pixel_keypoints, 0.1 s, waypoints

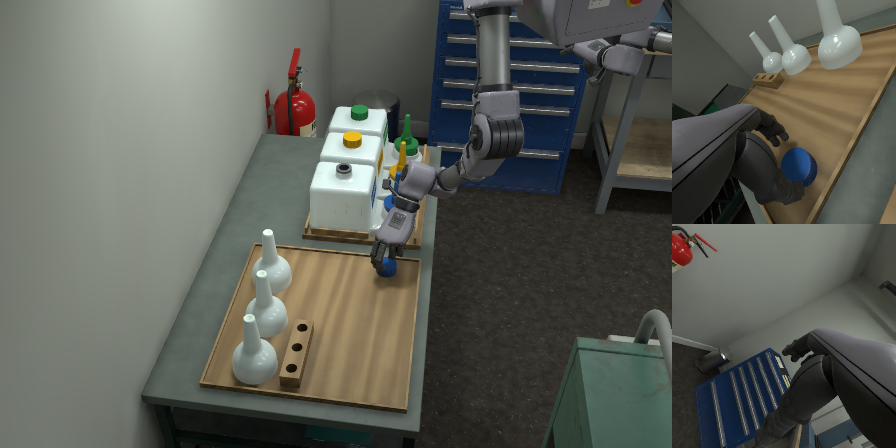R 707 -464 1976, 11 19 98, -55 -81 22, 96, tips 15 -12 123, 26 105 124, 5 106 125, -16 106 122, -40 102 103. L 132 83 1746, 2 77 63, 57 -52 63, 62, tips 15 -10 124, 24 -86 126, 5 -86 125, -11 -40 66, -27 -38 59. Base. Camera 1234, -1 -77 -63

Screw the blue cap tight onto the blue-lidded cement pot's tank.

R750236500752285500727240500t500500500i500500500r500500500 L551502508557544506542567509t500499500i500501500m500501500r500500500l500501500 B500500500
